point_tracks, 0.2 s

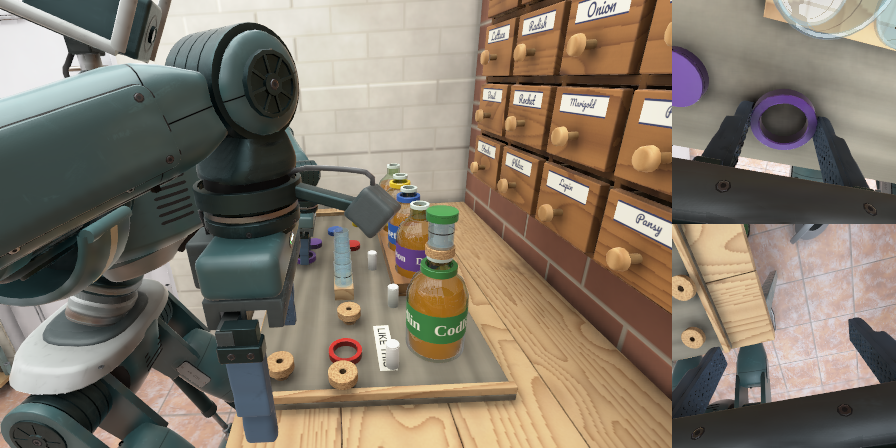R -50 110 292, 5 92 38, 0 38 -93, 110. L -77 77 906, -2 93 38, 0 38 -93, 55. Base. Camera 443, -5 -92 -38
0: (253.6, 221.3, 0.246)
1: (284.3, 308.9, 0.352)
2: (258.2, 429.1, 0.232)
10: (303.8, 208.7, 0.860)
11: (303.4, 260.0, 0.871)
12: (305.8, 246.6, 0.940)
base: (0.000, 0.000, 0.000)

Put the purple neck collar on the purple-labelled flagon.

0: (253.0, 221.6, 0.246)
1: (284.0, 309.1, 0.352)
2: (257.6, 429.5, 0.232)
10: (305.3, 196.4, 0.846)
11: (305.0, 248.3, 0.858)
12: (307.1, 236.2, 0.924)
